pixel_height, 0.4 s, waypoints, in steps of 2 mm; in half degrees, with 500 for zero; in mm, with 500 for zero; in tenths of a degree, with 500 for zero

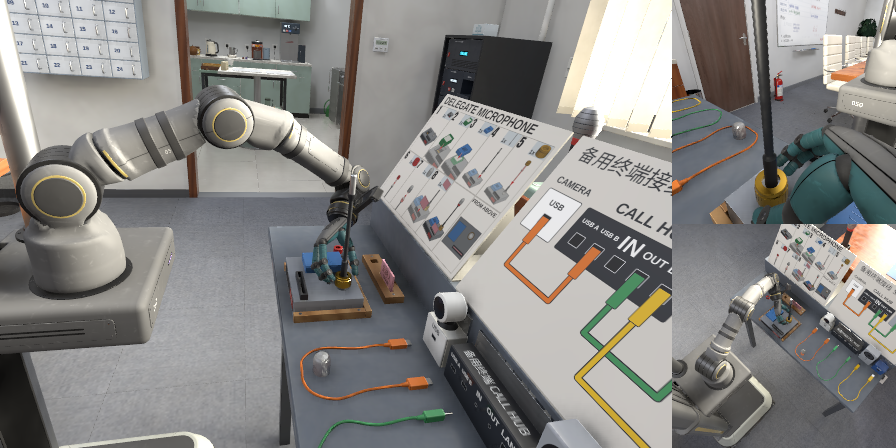R 44 403 652, 38 71 -60, -84 0 -54, 43, tips 12 12 105, 20 67 105, 5 68 105. Base. Camera 1266, 3 42 91, 100 -8 0

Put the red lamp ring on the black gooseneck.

R330245443500477500501t500500500i500500500m500500500
